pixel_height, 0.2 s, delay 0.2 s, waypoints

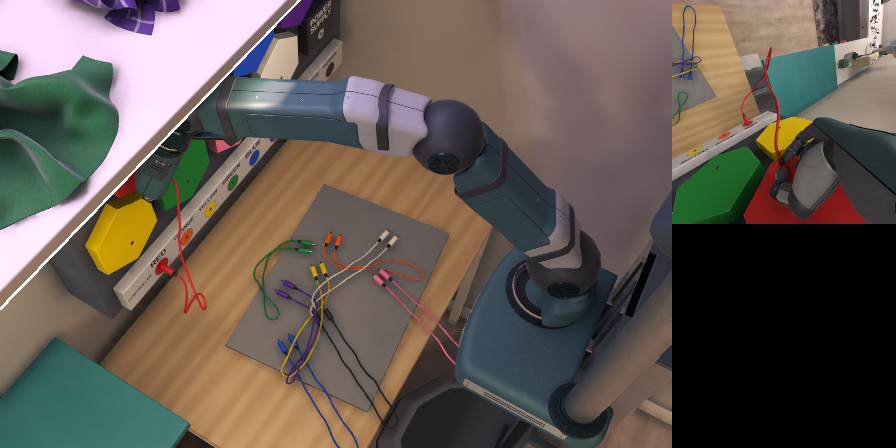R -284 917 713, -26 71 65, -44 52 -74, 1, tips 16 35 106, 18 57 108, 6 45 62. Base. Camera 1493, 1 83 55, 100 -1 0

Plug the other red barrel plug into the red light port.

R154169579501499499499t502520488i504481486m500500499 B500500500
